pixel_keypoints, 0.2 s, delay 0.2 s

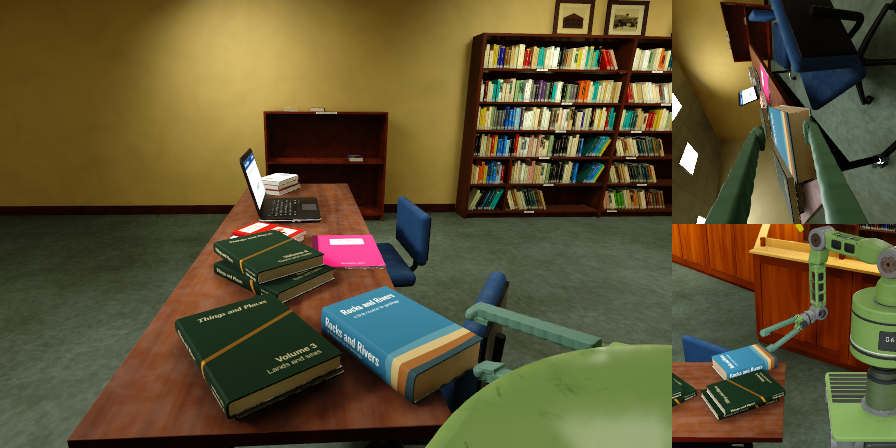R 252 201 676, -54 4 84, 15 99 5, 78. Camera 468, 1 -95 -30

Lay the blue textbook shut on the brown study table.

R684674490614650502630716473
